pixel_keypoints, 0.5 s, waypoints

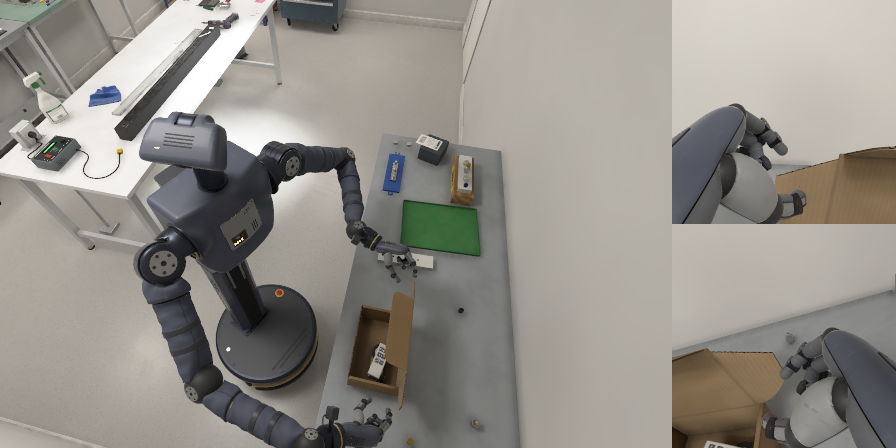R 112 490 965, 41 -26 87, 87 40 -29, 25, tips 15 20 124, 15 75 125, 6 43 74, -10 40 66, -22 39 60. L 225 169 1160, 35 93 -3, -87 34 35, 25, tips 15 -19 124, 15 -75 125, 6 -44 74, -10 -40 66, -22 -39 60. Base. Camera 2126, 1 -59 -81

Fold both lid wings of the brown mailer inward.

R541836480551774477564786478t500501500i500499500m500500500r500500500l500500499 L565519520567573511578570523t500500500i500501500m500500500r500500500l501499499 B500500500
